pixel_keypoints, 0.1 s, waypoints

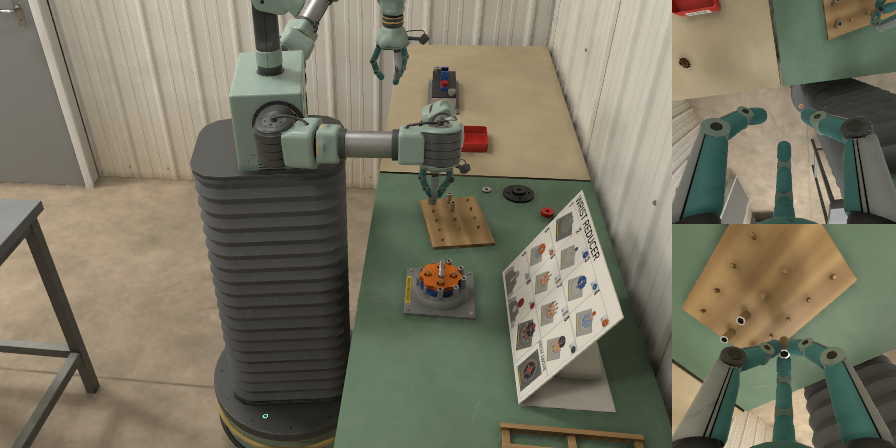R 276 -84 1818, 4 81 59, -95 22 -23, 8, tips 0 -11 146, 10 6 146, -12 7 146. L 164 -432 1896, 4 81 58, 25 56 -79, 45, tips 0 31 147, 27 -15 147, -27 -15 147. Base. Camera 1965, -4 -81 -59

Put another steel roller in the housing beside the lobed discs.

R600405480601461481595463482t500510495i487492492m512493493 L555218499558283501552273498t500500500i500500500m500501500 B500500500
